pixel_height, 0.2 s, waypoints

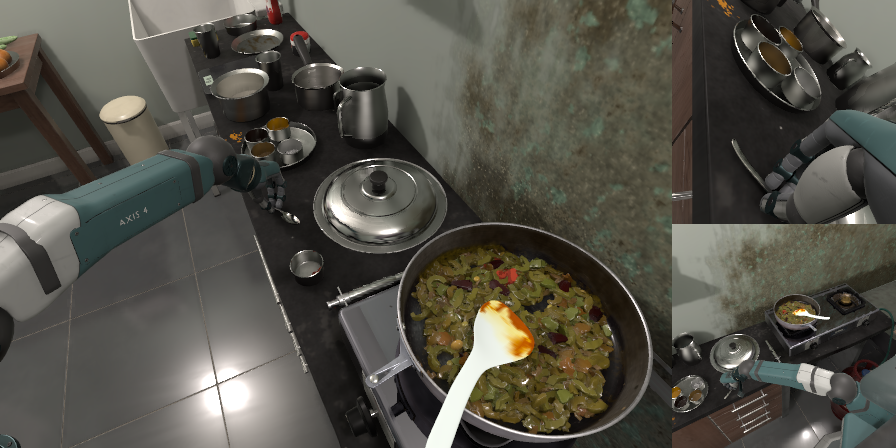R -188 571 575, 5 100 -2, 37 0 93, 2, tips 15 37 124, 21 55 126, 4 52 125. Camera 589, -7 74 66, 100 10 0

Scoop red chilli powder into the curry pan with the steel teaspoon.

R272203017500500500498t502516494i499488495m500497498
